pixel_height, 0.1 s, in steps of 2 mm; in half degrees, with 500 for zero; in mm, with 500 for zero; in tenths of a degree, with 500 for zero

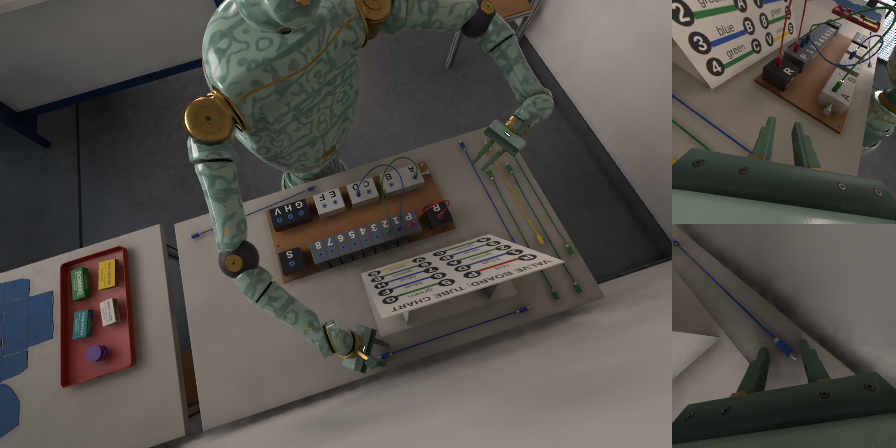R 61 966 -54, 65 73 -21, -30 0 -95, 41. L 379 884 491, -62 57 -54, -66 -1 75, 24. Base. Camera 1801, -7 94 33, 100 7 0

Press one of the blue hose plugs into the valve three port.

R381353417500500501462 L479163458 B500500500
